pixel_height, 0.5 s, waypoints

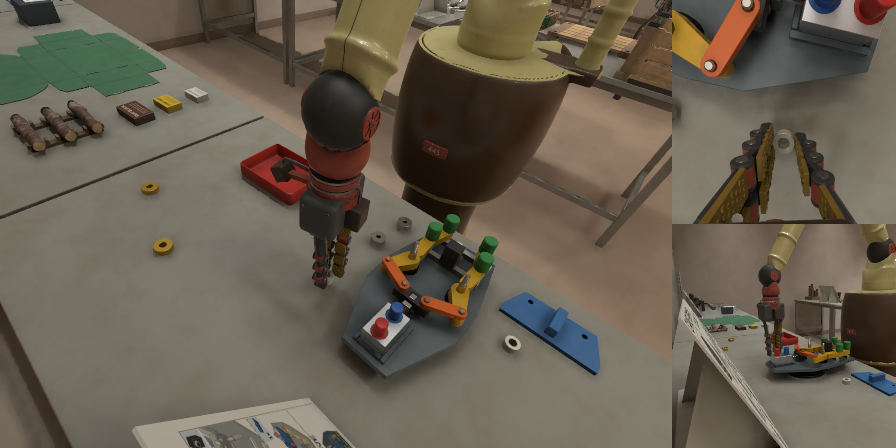R 21 454 355, 1 100 1, -47 1 -88, 22. Base. Camera 504, 6 70 71, 100 -8 0

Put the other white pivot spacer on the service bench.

R324274039499500501489 B500500500
